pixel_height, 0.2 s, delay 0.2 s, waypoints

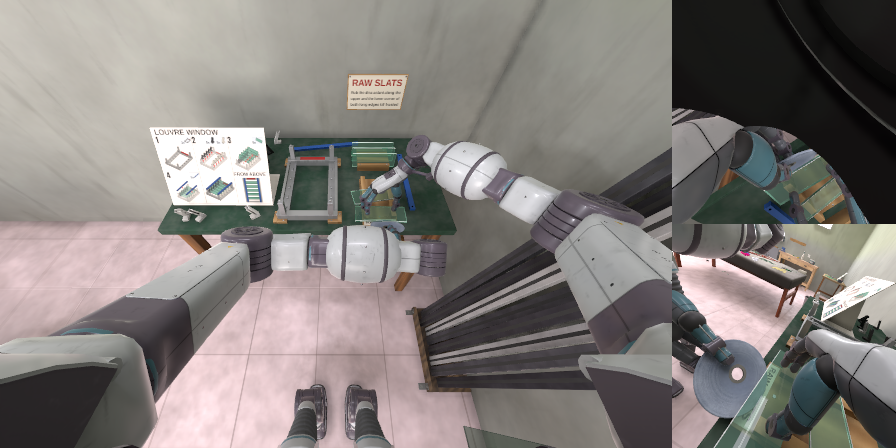R 175 676 563, -1 98 -20, -99 -3 -10, 87, tips 21 5 153, 34 111 155, 9 112 154. L 191 668 446, -6 24 97, 7 -97 24, 1, tips 19 -46 153, 34 -66 154, 7 -69 155. Base. Head 0 54. Camera 726, 0 81 58, 100 0 0

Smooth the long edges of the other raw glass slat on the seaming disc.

R379212025498499500499t496504500i500500500m499506502 L367230059501501500499t500473489i497511496m500522487 B500500500
